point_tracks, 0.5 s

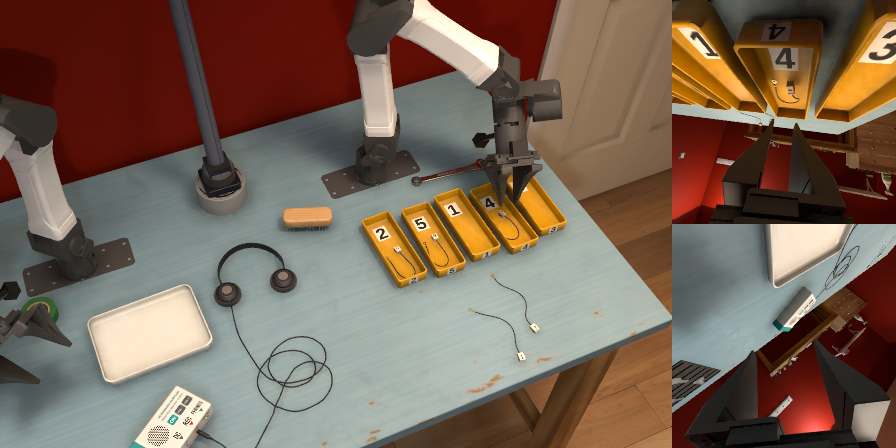R -443 210 1216, 75 63 22, 66 -75 -8, 75. L 325 -46 1492, 10 99 12, 99 -11 10, 26. Camera 1189, 0 -63 -77
0: (-17.5, 311.8, 1.189)
1: (28.9, 381.4, 1.219)
2: (67.5, 335.9, 1.212)
10: (501.8, 135.2, 1.477)
11: (518.3, 197.2, 1.494)
12: (495.0, 199.9, 1.490)

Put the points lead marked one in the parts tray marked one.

10: (505.2, 170.3, 1.410)
11: (527.3, 234.7, 1.413)
12: (502.8, 238.5, 1.407)
